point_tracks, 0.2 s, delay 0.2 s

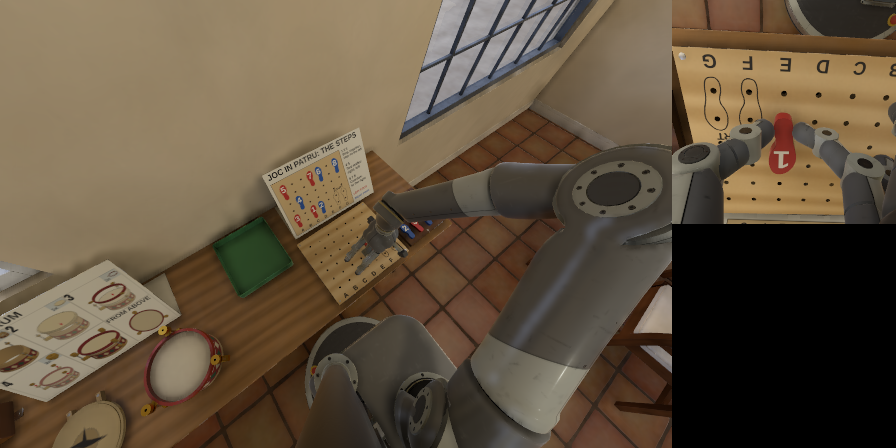R 146 93 853, -1 47 88, -81 52 -29, 17, tips 0 -22 176, 30 106 171, 0 18 178, -30 107 170. Base. Head 56 62. Camera 1686, 0 -46 -89
0: (380.4, 234.2, 0.747)
1: (378.0, 245.2, 0.858)
2: (370.5, 250.7, 0.847)
3: (0.000, -0.022, 0.176)
4: (0.030, 0.106, 0.171)
5: (0.000, 0.018, 0.178)
6: (-0.030, 0.107, 0.170)
base: (0.000, 0.000, 0.000)
head: (0.978, 1.090)

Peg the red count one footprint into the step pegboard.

0: (365.3, 253.5, 0.724)
1: (363.2, 263.6, 0.833)
2: (358.5, 267.1, 0.827)
3: (0.000, -0.017, 0.174)
4: (0.030, 0.101, 0.173)
5: (0.000, 0.011, 0.176)
6: (-0.030, 0.100, 0.174)
head: (0.976, 1.089)
